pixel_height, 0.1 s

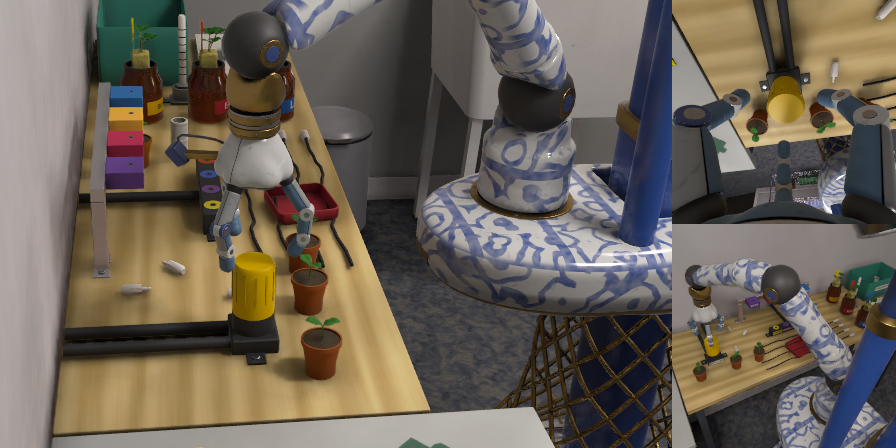R -71 618 1136, 0 100 1, 51 0 86, 85, tips 0 -51 147, 44 25 147, -44 25 147. Camera 761, 2 46 89, 100 -5 0

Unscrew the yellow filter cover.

R252245139499523501501t500500500i501500500m499501500
